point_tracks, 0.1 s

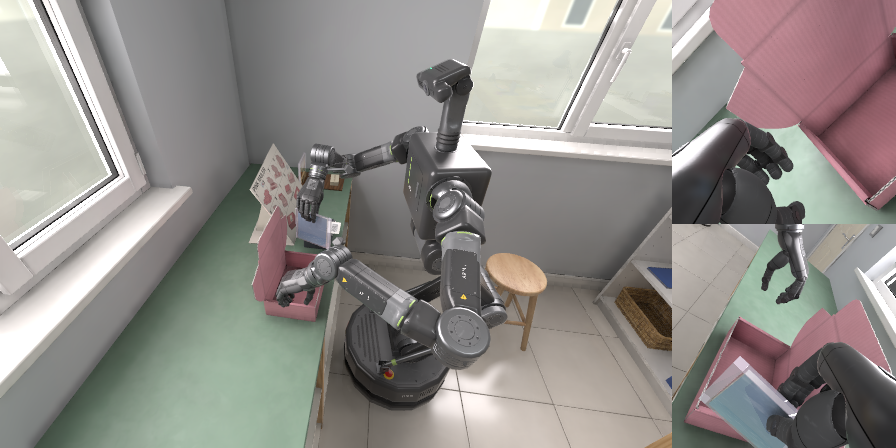R -79 -21 1090, -8 85 52, -32 48 -82, 5, tips 15 34 124, 20 55 126, 4 53 125, -13 50 122, -27 49 109. L -105 211 883, -3 79 61, 94 22 -24, 31, tips 15 -24 124, 21 -70 126, 4 -70 125, -12 -70 122, -27 -73 109. Base. Camera 1611, 3 -79 -61
0: (313.9, 185.8, 1.027)
1: (313.8, 215.4, 1.100)
2: (311.2, 218.6, 1.080)
3: (0.015, 0.034, 0.124)
4: (0.020, 0.055, 0.126)
5: (0.004, 0.053, 0.125)
6: (-0.013, 0.050, 0.122)
7: (-0.027, 0.049, 0.109)
10: (295.9, 267.8, 0.810)
11: (306.2, 300.1, 0.877)
12: (289.7, 295.0, 0.890)
13: (0.015, -0.024, 0.124)
14: (0.021, -0.070, 0.126)
15: (0.004, -0.070, 0.125)
16: (-0.012, -0.070, 0.122)
17: (-0.027, -0.073, 0.109)
base: (0.000, 0.000, 0.000)

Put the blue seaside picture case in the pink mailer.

0: (309.8, 194.4, 0.985)
1: (309.3, 225.1, 1.055)
2: (307.6, 228.1, 1.038)
3: (0.015, 0.062, 0.113)
4: (0.020, 0.038, 0.119)
5: (0.004, 0.047, 0.122)
6: (-0.012, 0.045, 0.120)
10: (295.8, 268.0, 0.810)
11: (306.1, 300.2, 0.877)
12: (289.6, 295.1, 0.890)
